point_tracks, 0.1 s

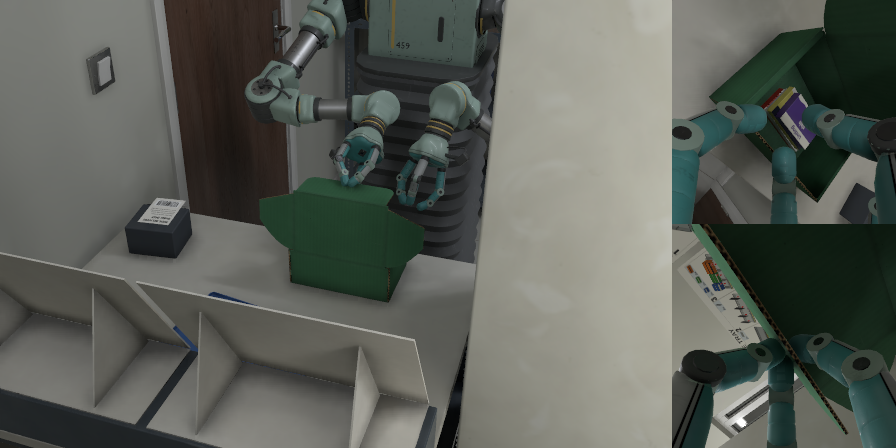R 30 -88 1663, -30 75 -59, 88 46 14, 1, tips 0 -8 146, 10 6 148, -7 1 146. L 167 -51 1720, -36 93 -3, -22 -12 -97, 29, tips 0 23 147, 19 -11 146, -19 -11 146. Base. Camera 1051, -1 -84 -54
0: (364.7, 142.9, 1.734)
1: (344.6, 179.4, 1.662)
2: (353.4, 184.1, 1.665)
3: (0.000, -0.008, 0.146)
4: (0.010, 0.006, 0.148)
5: (-0.007, 0.001, 0.146)
10: (430.8, 148.9, 1.724)
11: (409.8, 197.9, 1.696)
12: (412.6, 201.3, 1.743)
13: (0.000, 0.023, 0.147)
14: (0.019, -0.011, 0.146)
15: (-0.019, -0.011, 0.146)
base: (0.000, 0.000, 0.000)

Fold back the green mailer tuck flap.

0: (364.0, 164.9, 1.761)
1: (343.7, 193.1, 1.673)
2: (351.6, 198.1, 1.674)
3: (0.000, 0.002, 0.141)
4: (-0.006, -0.003, 0.137)
5: (0.007, -0.004, 0.137)
10: (430.7, 149.1, 1.723)
11: (409.7, 198.2, 1.695)
12: (412.6, 201.6, 1.743)
